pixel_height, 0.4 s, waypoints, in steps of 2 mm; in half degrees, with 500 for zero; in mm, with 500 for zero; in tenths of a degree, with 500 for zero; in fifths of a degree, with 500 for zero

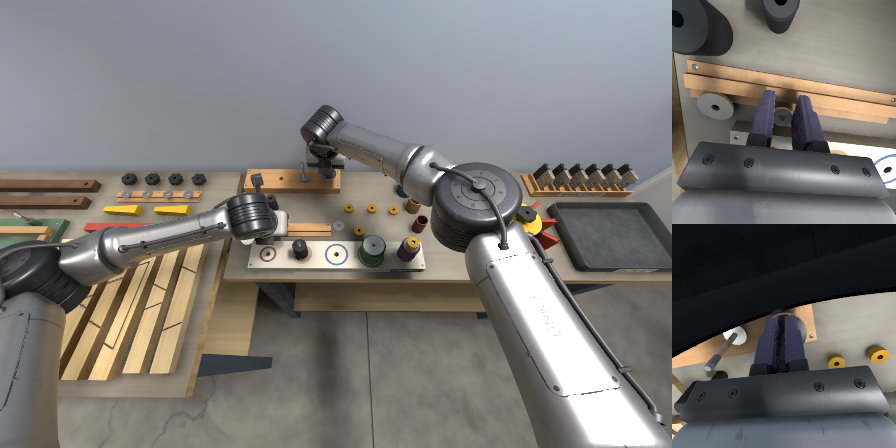R -23 520 470, 2 96 26, 100 0 -9, 7. L -160 553 298, 0 93 37, 100 0 0, 22. Base. Head 0 61. Camera 1451, 0 87 49, 100 0 0

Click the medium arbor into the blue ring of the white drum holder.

R329184473500500500493 L269220447478500500491 B500500500
